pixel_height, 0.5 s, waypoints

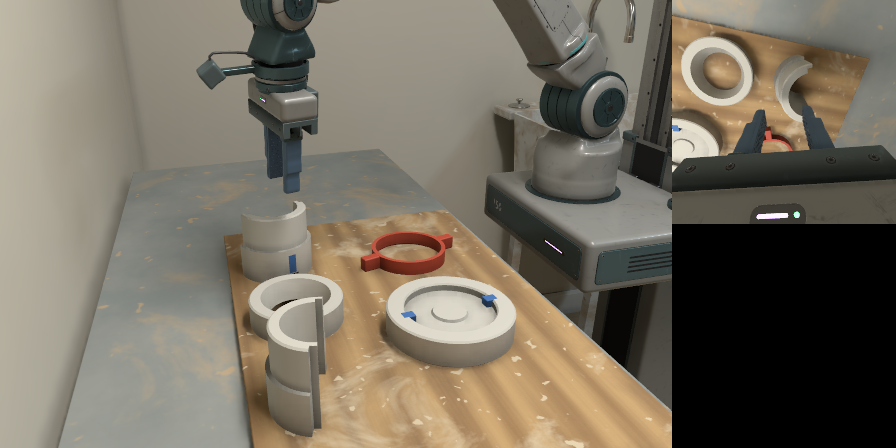R -78 247 752, -5 99 10, -48 -11 87, 42. Base. Camera 416, -1 39 92, 100 3 0

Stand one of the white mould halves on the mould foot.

R285231084500499500500 B500500500
